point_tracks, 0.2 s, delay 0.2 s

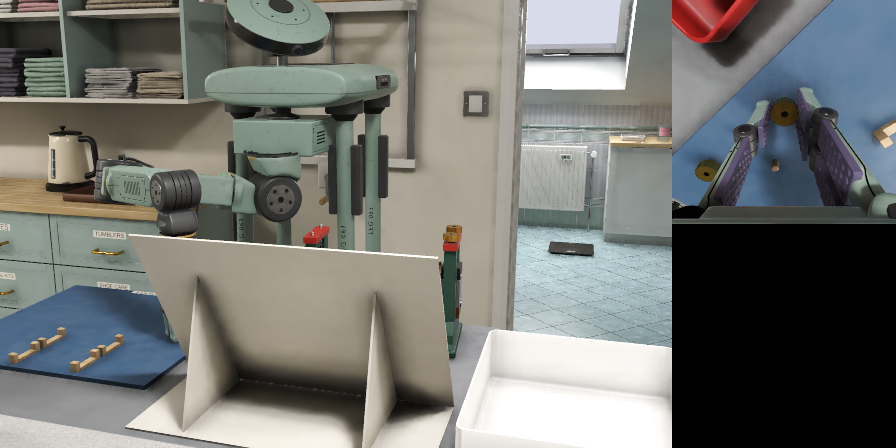R -272 182 1333, 1 98 22, -87 12 -49, 25. Base. Camera 1358, -1 -98 -22
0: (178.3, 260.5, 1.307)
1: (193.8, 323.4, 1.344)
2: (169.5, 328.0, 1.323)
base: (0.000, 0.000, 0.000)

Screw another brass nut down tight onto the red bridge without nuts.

0: (188.0, 223.7, 1.294)
1: (199.5, 287.3, 1.337)
2: (183.0, 293.4, 1.303)
